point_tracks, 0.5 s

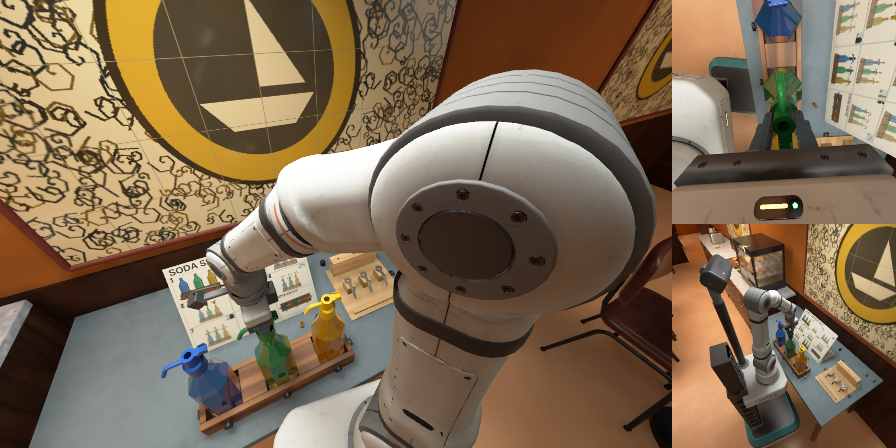R -163 220 551, 0 75 66, -45 -59 67, 27. Base. Camera 1578, 0 -76 -65
0: (249.5, 291.1, 0.472)
1: (264.2, 331.3, 0.535)
2: (258.9, 313.1, 0.567)
base: (0.000, 0.000, 0.000)

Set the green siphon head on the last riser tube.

0: (251.6, 291.4, 0.473)
1: (265.3, 329.6, 0.540)
2: (261.1, 315.1, 0.565)
